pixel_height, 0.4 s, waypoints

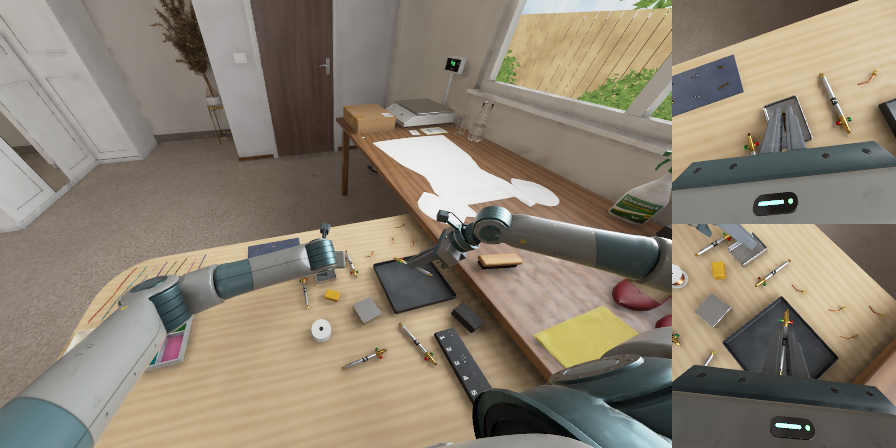R 244 565 450, -45 86 26, 56 4 83, 9. L -45 628 492, -3 83 55, 100 0 5, 7. Base. Head -17 41. Camera 654, 0 66 75, 100 0 0

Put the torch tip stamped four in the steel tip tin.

R412262089500500500491 L323264026500500500514 B500500500
